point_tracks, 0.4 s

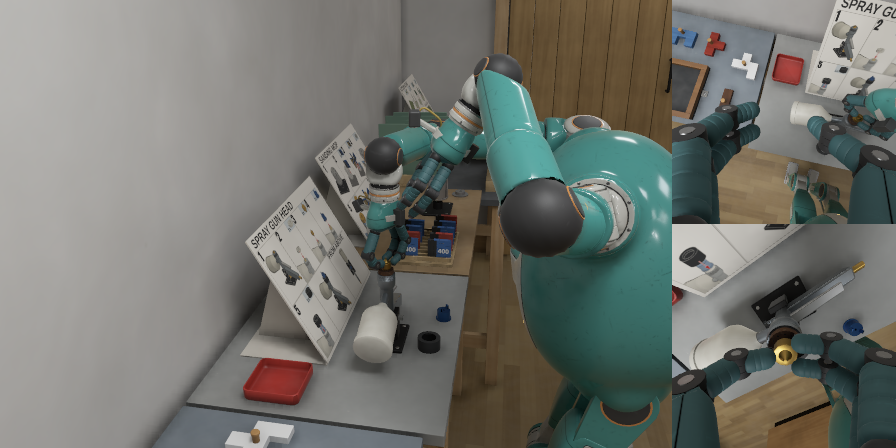R 102 86 1302, 5 92 38, 68 -31 67, 12, tips 0 -15 129, 12 14 131, -12 13 131. L 121 -41 1042, -53 77 36, 9 -38 92, 43, tips 0 31 145, 12 -30 147, -12 -30 147. Base. Camera 739, -5 -93 -37
0: (383.6, 210.2, 1.256)
1: (379.7, 267.4, 1.291)
2: (389.4, 261.9, 1.312)
3: (0.000, -0.015, 0.129)
4: (0.012, 0.014, 0.131)
5: (-0.012, 0.013, 0.131)
10: (451.9, 138.7, 0.998)
11: (408.1, 191.7, 1.071)
12: (408.9, 205.0, 1.013)
13: (0.000, 0.031, 0.145)
14: (0.012, -0.030, 0.147)
15: (-0.012, -0.030, 0.147)
base: (0.000, 0.000, 0.000)

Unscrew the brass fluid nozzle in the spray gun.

0: (383.7, 209.6, 1.257)
1: (379.3, 267.1, 1.290)
2: (389.6, 261.3, 1.313)
3: (0.000, -0.017, 0.129)
4: (0.012, 0.015, 0.131)
5: (-0.012, 0.015, 0.131)
10: (451.8, 138.7, 0.999)
11: (408.0, 191.7, 1.072)
12: (408.8, 205.0, 1.013)
14: (0.012, -0.030, 0.146)
15: (-0.012, -0.030, 0.146)
